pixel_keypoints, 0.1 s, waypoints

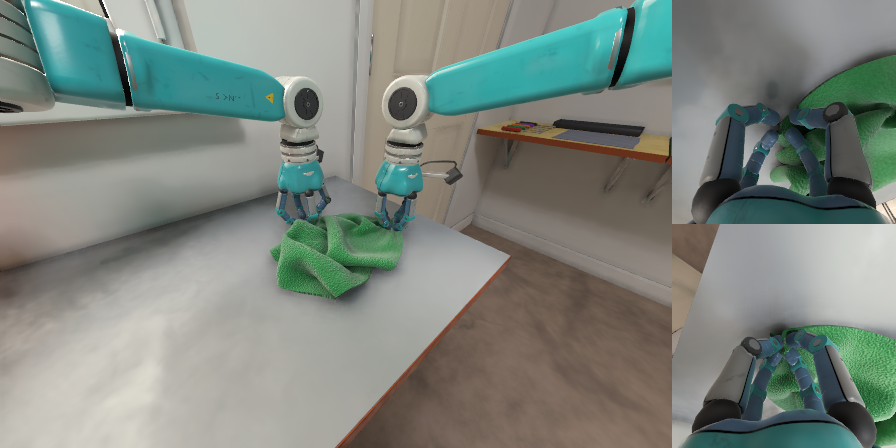R 112 -3 451, 0 83 55, -85 29 -44, 3, tips 0 -8 123, 12 0 123, 0 8 123, -11 0 124. L -63 -9 462, 1 83 56, 88 -26 39, 22, tips 0 17 117, 16 0 116, 0 -19 117, -12 0 115. Base. Head 0 33. Camera 259, 0 -84 -54

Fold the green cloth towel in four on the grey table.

R564411503557497499551500505t500528479i464500469m500465467r537500467 L463407501479487504457496498t500515506i516500507m500487506r481500508 E501500
